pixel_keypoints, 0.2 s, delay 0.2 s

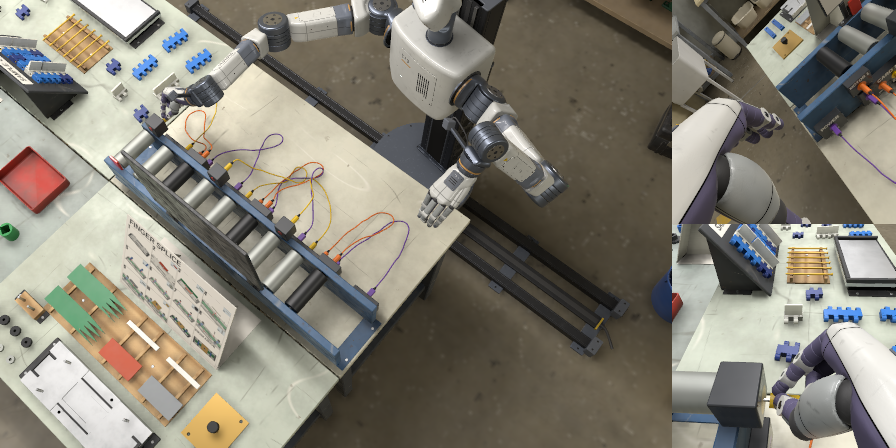R -529 -335 1990, -46 63 63, -58 -75 33, 0, tips 11 44 121, 17 54 125, 6 45 63, -10 43 56, -22 41 51. L 258 -56 1594, 3 38 92, 76 -61 23, 96, tips 15 12 123, 21 -106 124, 4 -106 125, -13 -107 122, -28 -104 102. Base. Camera 1880, -3 -38 -93

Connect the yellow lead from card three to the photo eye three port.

R341300503332346503328340503t505502500i501491497m500499504r500499504l501499503 L606435500617446500584488500 B500500500
